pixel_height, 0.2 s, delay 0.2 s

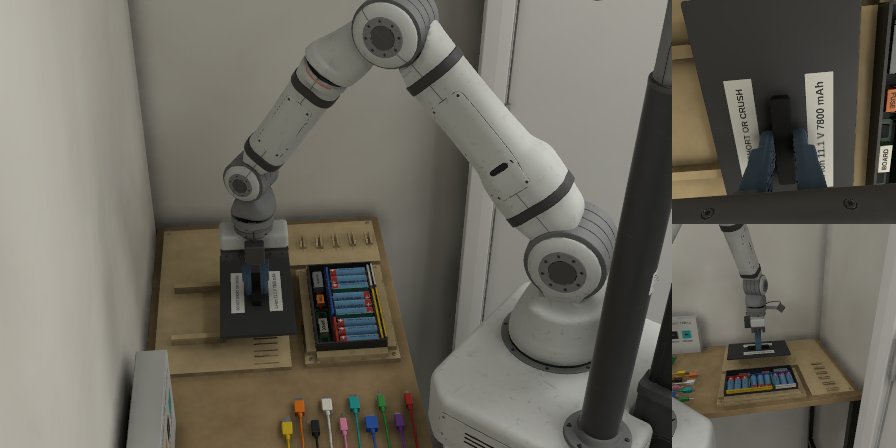R -133 1036 1326, -1 100 0, 100 1 10, 15. Base. Camera 1102, 0 56 83, 100 0 0

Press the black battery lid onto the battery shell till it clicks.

R320282066500500499485 B500500500
